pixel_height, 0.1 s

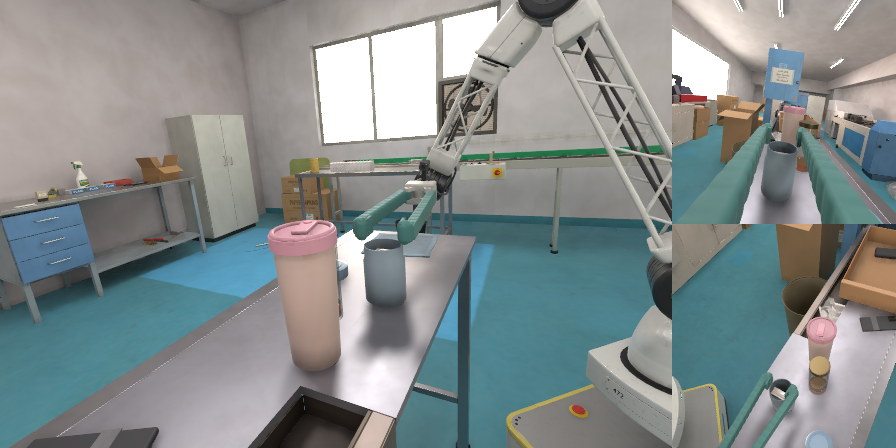R 81 193 667, -47 7 -88, -88 -3 47, 66. Camera 348, -2 25 97, 100 9 0

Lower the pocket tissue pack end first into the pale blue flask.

R383213184506500498518
